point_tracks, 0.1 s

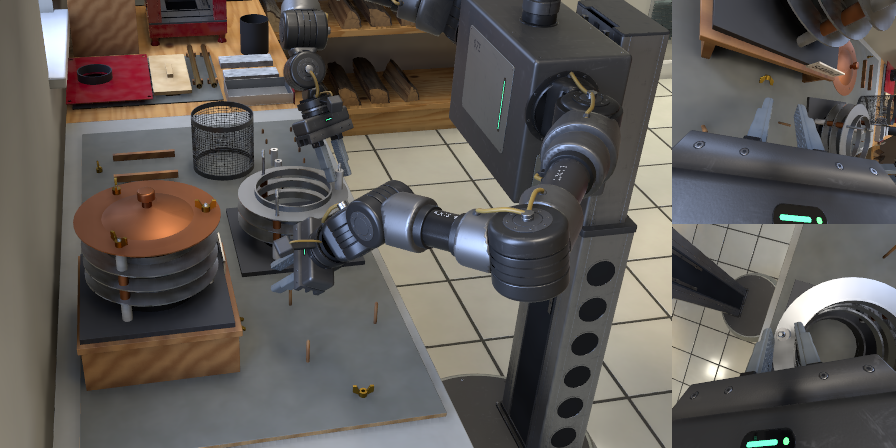R 4 -100 1806, 31 94 15, -73 34 -59, 28. L -93 86 1521, -60 37 71, -3 -90 44, 30. Base. Camera 1019, 3 -85 -53
0: (317.8, 113.7, 1.788)
1: (346.1, 168.3, 1.821)
2: (328.2, 175.9, 1.792)
10: (321.4, 249.5, 1.436)
11: (278.6, 261.3, 1.532)
12: (278.8, 289.0, 1.510)
base: (0.000, 0.000, 0.000)

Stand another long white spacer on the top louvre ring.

0: (316.9, 110.7, 1.787)
1: (345.2, 165.3, 1.820)
2: (327.3, 172.9, 1.791)
10: (321.5, 249.3, 1.436)
11: (278.7, 261.1, 1.532)
12: (278.9, 288.8, 1.510)
